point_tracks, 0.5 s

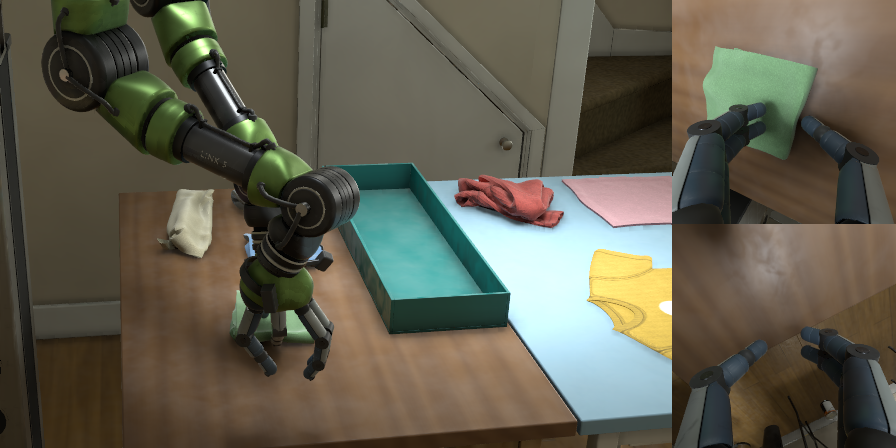R -58 177 1336, 13 90 42, 98 -5 -20, 37, tips 0 -27 145, 12 26 146, -12 26 146. L -92 147 1567, -5 73 68, 18 67 -72, 38, tips 0 28 146, 12 -27 146, -12 -27 146. Base. Camera 788, 4 -92 -39
0: (274.6, 280.1, 1.285)
1: (267.8, 363.3, 1.341)
2: (311.0, 362.2, 1.330)
3: (0.000, -0.027, 0.145)
4: (0.012, 0.026, 0.146)
5: (-0.012, 0.026, 0.146)
10: (273.4, 264.6, 1.486)
11: (275.7, 336.4, 1.546)
12: (270.3, 307.3, 1.588)
13: (0.000, 0.028, 0.146)
14: (0.012, -0.027, 0.146)
15: (-0.012, -0.027, 0.146)
base: (0.000, 0.000, 0.000)

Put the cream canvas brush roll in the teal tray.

0: (274.4, 279.9, 1.285)
1: (267.6, 363.1, 1.341)
2: (310.8, 362.0, 1.330)
4: (0.012, 0.026, 0.147)
5: (-0.012, 0.026, 0.147)
10: (270.3, 228.6, 1.487)
11: (273.9, 305.1, 1.539)
12: (268.3, 278.7, 1.584)
13: (0.000, 0.028, 0.145)
14: (0.012, -0.028, 0.146)
15: (-0.012, -0.028, 0.146)
